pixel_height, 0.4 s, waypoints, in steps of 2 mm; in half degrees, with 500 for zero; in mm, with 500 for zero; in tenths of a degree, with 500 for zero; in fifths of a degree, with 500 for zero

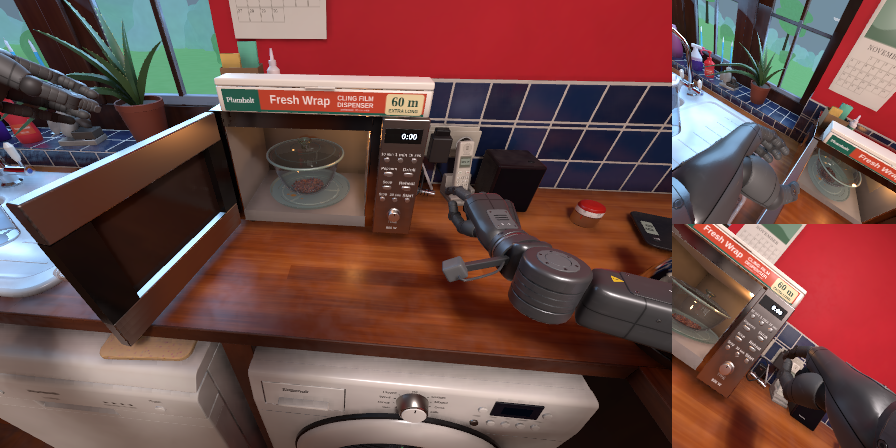R 237 330 443, -2 71 71, -1 -71 71, 0, tips 33 78 94, 29 109 121, 5 40 64, -10 38 59, -22 37 54. L -346 100 418, 67 55 50, 60 0 -80, 41, tips 15 -19 124, 21 -74 125, 4 -76 125, -13 -78 122, -28 -81 109. Base. Head 0 34. Camera 1390, 0 60 80, 100 0 0

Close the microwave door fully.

R464222530500501500501t499501500i500502499m500500500r500500500l500500501 L080146611504499497505t500503500i500497500m500498500r500500500l500501500 B500500500 E499500
